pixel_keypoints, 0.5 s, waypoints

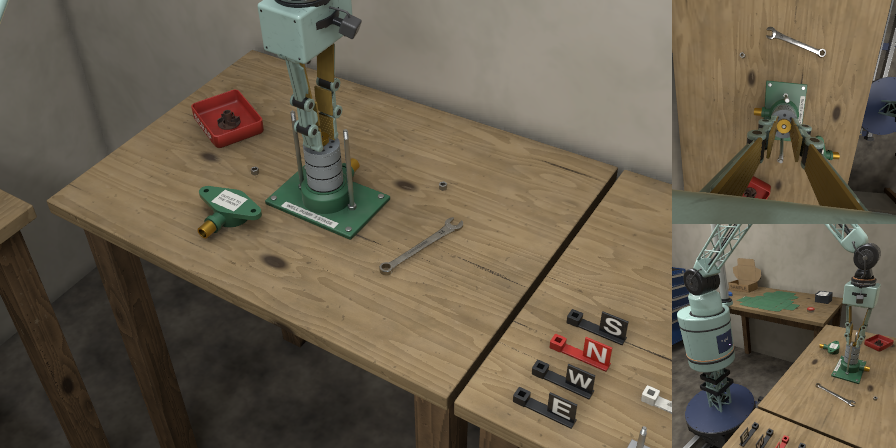R -26 -150 1450, 8 75 66, -61 56 -56, 26. Camera 997, -8 -75 -66

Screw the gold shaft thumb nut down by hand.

R476262500494357491472361509
